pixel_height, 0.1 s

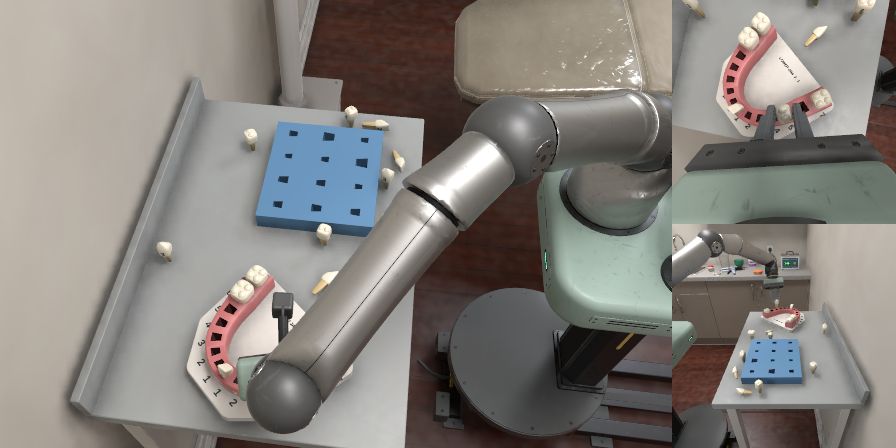R -72 799 325, -8 86 51, 99 1 14, 24. Base. Camera 904, 0 82 57, 100 0 0

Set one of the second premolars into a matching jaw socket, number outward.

R284362099500500500497 B500500500
